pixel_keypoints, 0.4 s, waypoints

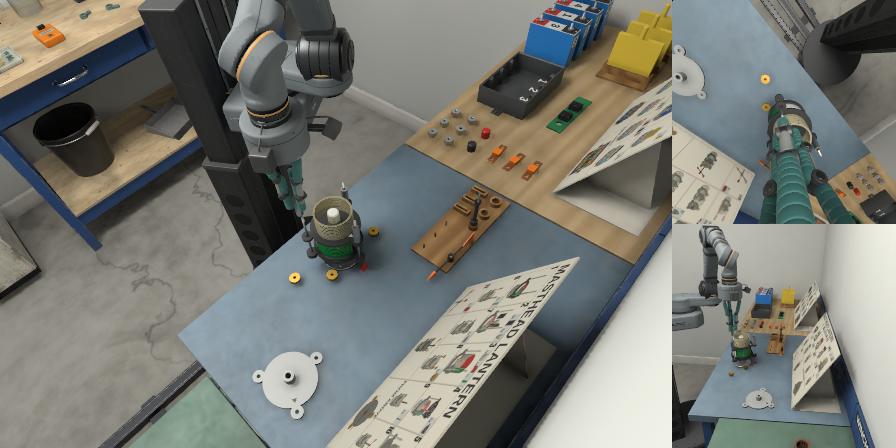R -73 -42 816, 12 61 79, -70 -51 50, 12. Base. Camera 1667, -12 -61 -78

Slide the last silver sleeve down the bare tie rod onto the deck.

R449402516465475517458467510 B500500500
